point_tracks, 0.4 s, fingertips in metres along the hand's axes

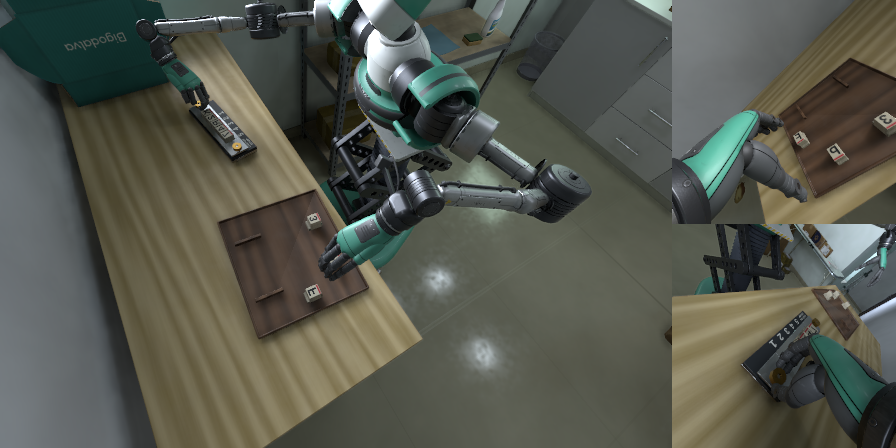R -453 -399 1033, -9 51 85, 83 51 -22, 24, tips 15 27 125, 24 66 125, 6 64 125, -10 41 66, -21 39 60. L 27 64 674, -9 49 87, 91 -30 27, 96, tips 15 12 123, 21 -106 124, 4 -106 125, -13 -107 122, -28 -104 102. Base. Camera 786, 9 -49 -86
0: (185.7, 67.6, 0.931)
1: (192.4, 98.9, 1.038)
2: (202.2, 104.5, 1.029)
3 thumb: (0.015, 0.027, 0.125)
4 index: (0.024, 0.066, 0.125)
5 middle: (0.006, 0.064, 0.125)
6 ring: (-0.010, 0.041, 0.066)
7 little: (-0.021, 0.039, 0.060)
10: (356.1, 225.7, 0.570)
11: (371.5, 244.1, 0.689)
12: (322.5, 261.8, 0.658)
13 thumb: (0.015, 0.012, 0.123)
14 index: (0.021, -0.106, 0.124)
15 middle: (0.004, -0.106, 0.125)
16 ring: (-0.013, -0.107, 0.122)
17 little: (-0.028, -0.104, 0.102)
base: (0.000, 0.000, 0.000)

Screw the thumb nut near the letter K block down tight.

0: (185.8, 67.6, 0.932)
1: (197.3, 98.8, 1.041)
2: (197.7, 104.0, 1.029)
3 thumb: (0.016, 0.043, 0.119)
4 index: (0.022, 0.059, 0.123)
5 middle: (0.006, 0.060, 0.123)
6 ring: (-0.010, 0.041, 0.063)
7 little: (-0.021, 0.039, 0.057)
10: (356.3, 225.4, 0.569)
11: (371.6, 243.8, 0.689)
12: (322.7, 261.6, 0.658)
